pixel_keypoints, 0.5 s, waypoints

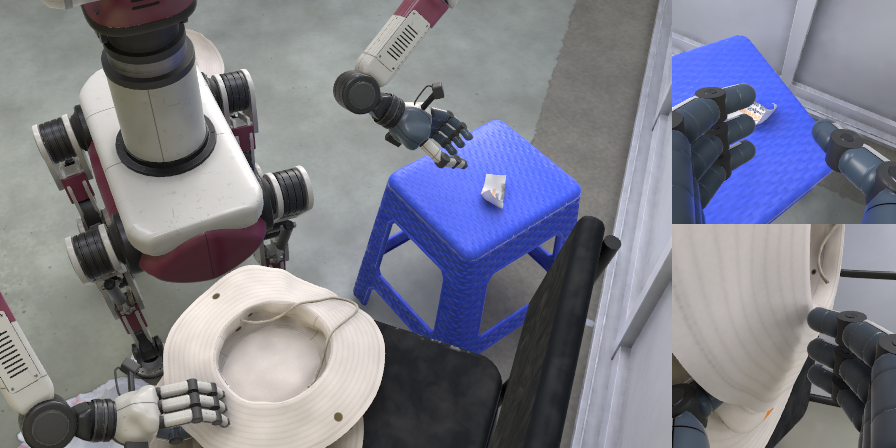R -188 290 1179, 89 8 45, 39 -66 -64, 33, tips 0 -26 145, 23 25 147, 0 24 147, -23 24 147. L 229 -135 1473, 83 42 37, -4 71 -70, 40, tips 0 29 144, 23 -28 146, 0 -28 146, -23 -28 146. Camera 1651, 1 -64 -77

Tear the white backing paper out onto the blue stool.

R286793499361804500372775498t500499500i500500499m500501500r500500500 L570347500621408499619375501t500500500i500500500m500500500r500499500
